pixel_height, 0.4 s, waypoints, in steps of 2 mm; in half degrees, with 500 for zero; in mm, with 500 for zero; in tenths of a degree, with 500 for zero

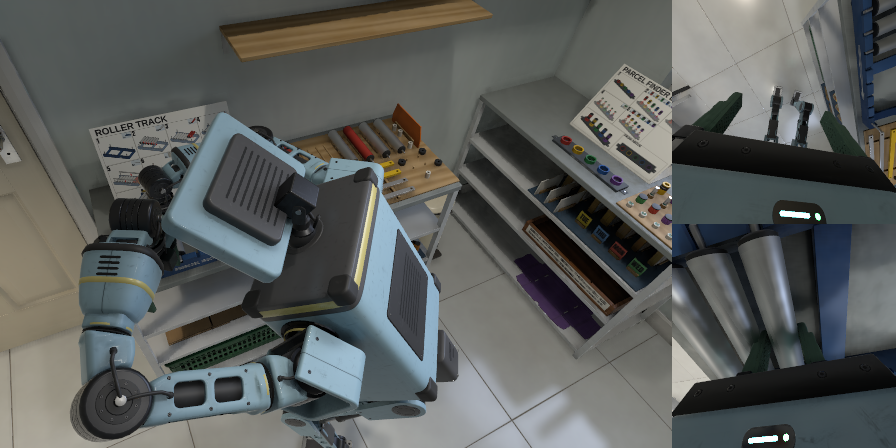R -429 1065 872, 0 100 0, 90 0 44, 37. L -312 815 524, 0 100 0, 18 0 98, 110. Base. Camera 1880, 5 75 66, 100 -7 0

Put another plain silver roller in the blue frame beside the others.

R171231407500500500510 L162282533 B500500500
